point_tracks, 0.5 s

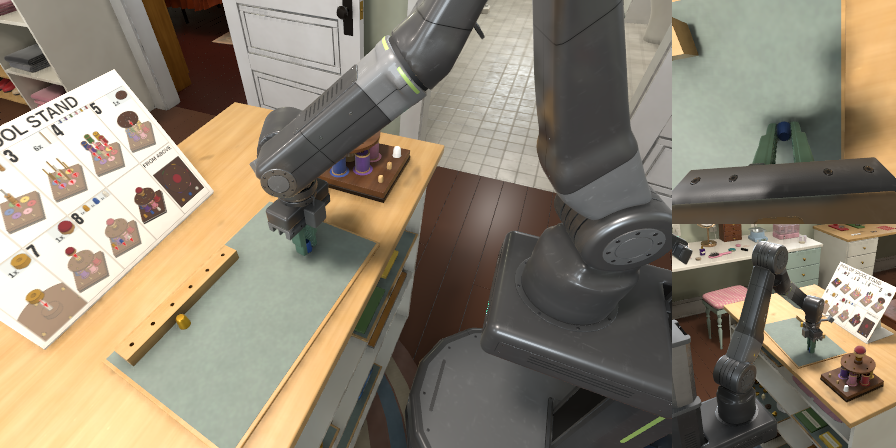R -55 37 697, 6 70 71, 58 -61 55, 17. Base. Camera 541, -6 -70 -71
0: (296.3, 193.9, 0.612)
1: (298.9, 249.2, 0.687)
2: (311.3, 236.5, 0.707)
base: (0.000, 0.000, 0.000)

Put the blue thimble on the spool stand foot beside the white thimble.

0: (321.2, 158.6, 0.624)
1: (322.6, 215.2, 0.701)
2: (331.4, 206.4, 0.717)
